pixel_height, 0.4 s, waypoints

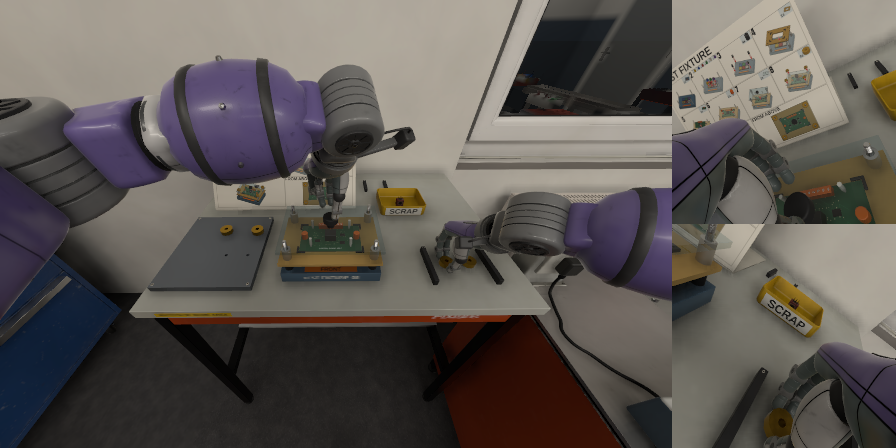R 251 391 333, 0 100 0, -1 0 100, 25, tips 15 27 124, 24 67 125, 6 66 126, -10 40 66. L -10 263 363, 0 100 -1, 36 -1 -93, 33, tips 15 -23 124, 23 -70 126, 5 -71 125, -10 -42 57. Base. Head 0 40. Camera 408, 0 65 76, 100 0 0

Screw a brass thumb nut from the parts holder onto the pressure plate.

R447257023500500500483t501512497i499496499m500495498r500500497 L295184185500509500505t500503500i500497500m501498500r500501508 B500500500
